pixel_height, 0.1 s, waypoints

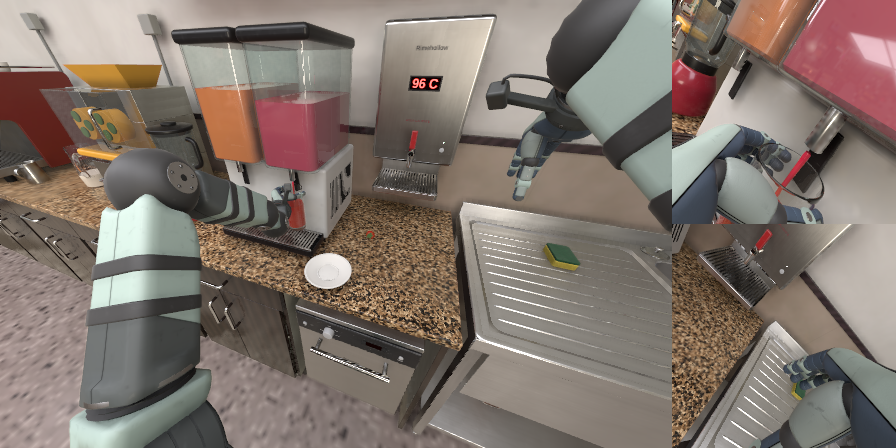R 286 148 328, 0 100 0, 51 0 86, 81, tips 13 -10 103, 18 89 104, 3 90 105, -11 90 102. L -133 331 658, 56 12 82, 82 -1 -57, 50, tips 12 -7 104, 17 -69 105, 3 -70 105, -11 -71 102. Camera 544, 0 58 82, 100 0 0

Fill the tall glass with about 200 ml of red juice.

R515180396500500500500 L294189219500500500485t504459489i500523496m500514497r501508499
